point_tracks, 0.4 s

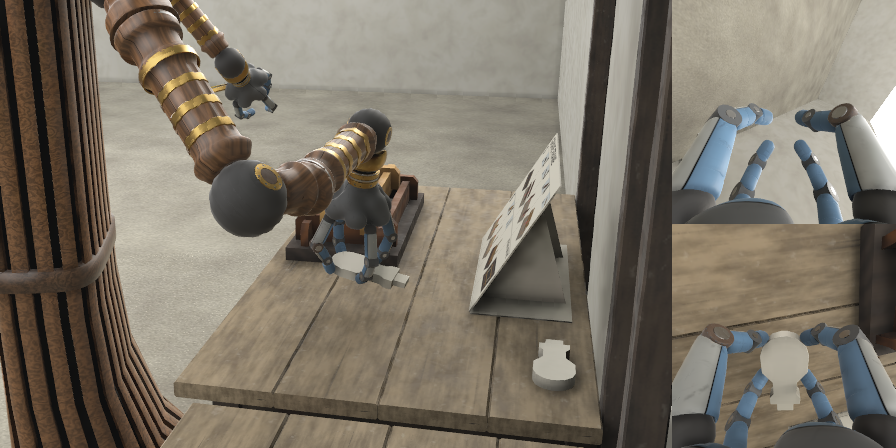R 29 76 1737, -11 86 50, 91 -11 39, 71, tips 0 -43 178, 44 0 178, 0 47 178, -46 0 178. L -233 -367 2651, 19 23 96, -81 -52 28, 51, tips 0 35 179, 36 0 179, 0 -36 179, -35 0 179. Base. Camera 1500, 0 -94 -33
0: (357.3, 208.4, 1.677)
1: (328.9, 264.7, 1.719)
2: (370.8, 258.7, 1.755)
3: (0.000, -0.043, 0.178)
4: (0.044, 0.000, 0.178)
5: (0.000, 0.047, 0.178)
6: (-0.046, 0.000, 0.178)
10: (245.8, 85.0, 2.537)
11: (247.8, 94.5, 2.661)
12: (266.5, 105.9, 2.641)
13: (0.000, 0.035, 0.179)
14: (0.036, 0.000, 0.179)
15: (0.000, -0.036, 0.179)
16: (-0.035, 0.000, 0.179)
base: (0.000, 0.000, 0.000)

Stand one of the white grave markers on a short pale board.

0: (365.1, 177.6, 1.715)
1: (335.3, 222.2, 1.786)
2: (371.3, 221.6, 1.806)
3: (0.000, -0.014, 0.164)
4: (0.003, 0.000, 0.157)
5: (0.000, 0.004, 0.157)
6: (-0.004, 0.000, 0.157)
10: (245.8, 85.2, 2.536)
11: (247.8, 94.6, 2.661)
12: (266.5, 106.0, 2.641)
13: (0.000, 0.035, 0.178)
14: (0.035, 0.000, 0.179)
15: (0.000, -0.035, 0.179)
